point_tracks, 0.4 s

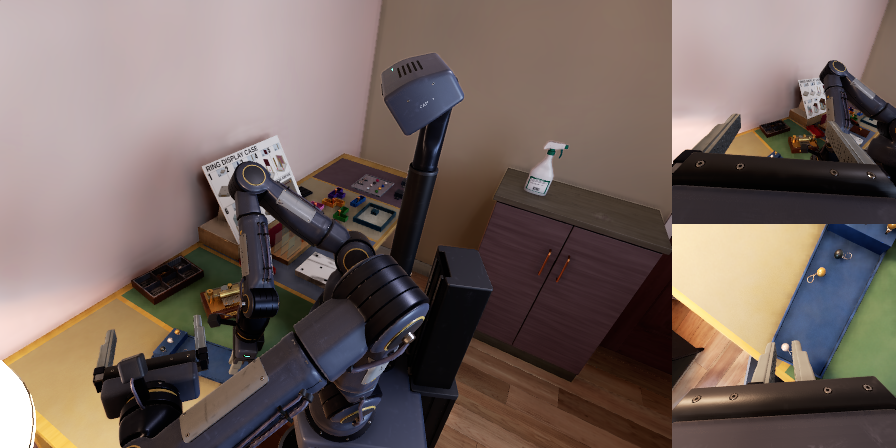R -263 362 994, -39 80 44, -22 -55 80, 20. L -275 165 591, -34 -48 81, 94 -10 34, 110. Base. Camera 1779, 10 -83 -54
0: (246.5, 332.3, 0.941)
1: (233.0, 370.6, 0.978)
2: (232.8, 357.6, 1.010)
10: (151.8, 397.3, 0.494)
11: (199.7, 322.9, 0.613)
12: (106.7, 339.7, 0.569)
base: (0.000, 0.000, 0.000)

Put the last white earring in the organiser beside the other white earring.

0: (247.0, 333.4, 0.944)
1: (233.4, 371.6, 0.982)
2: (233.2, 358.6, 1.013)
10: (152.2, 397.1, 0.494)
11: (200.0, 322.8, 0.613)
12: (107.0, 339.5, 0.569)
